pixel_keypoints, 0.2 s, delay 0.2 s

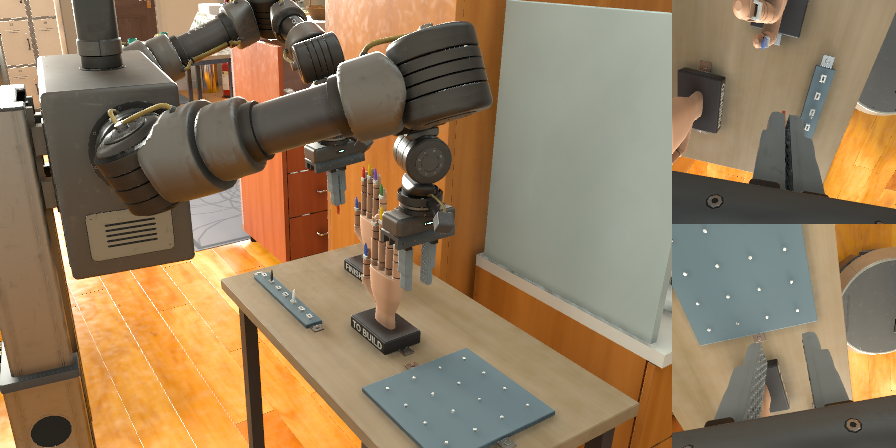R 130 89 1064, 1 92 39, -86 20 -47, 30. L 4 -52 1335, 7 90 42, -86 27 -44, 2. Base. Camera 749, -1 -92 -39

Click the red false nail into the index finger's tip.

R582478500 L526343449524435450537429453 B500500500
